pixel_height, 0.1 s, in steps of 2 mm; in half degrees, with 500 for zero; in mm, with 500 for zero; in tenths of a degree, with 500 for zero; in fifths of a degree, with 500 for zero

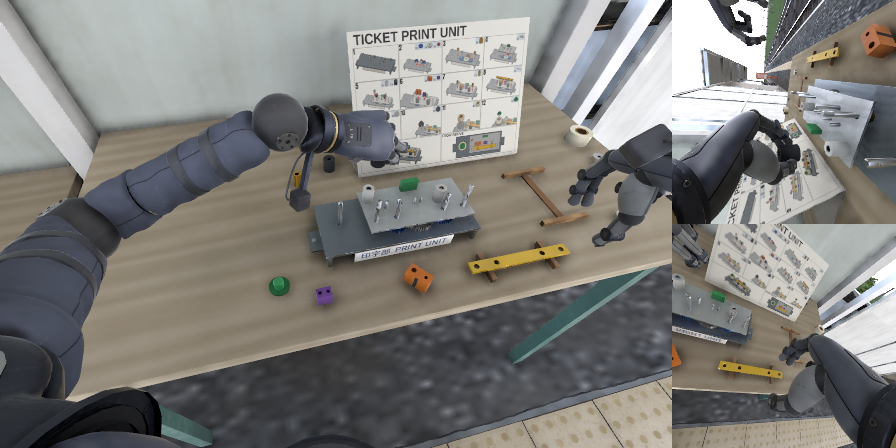R 343 325 282, 0 100 0, 14 0 99, 54, tips 15 12 124, 24 81 125, 6 81 125, -10 40 66, -21 39 59. L 81 378 470, 26 71 65, -97 18 19, 21, tips 16 -28 124, 24 -63 125, 7 -65 125, -10 -43 56, -22 -42 51. Base. Head 18 50. Camera 1379, 1 77 63, 100 -1 0

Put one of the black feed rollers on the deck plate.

R591215527500500500499t500500500i500500500m500500500r500500499l500500500 L407162500499497500485t502482494i498510497m500509496r500500500l501500500
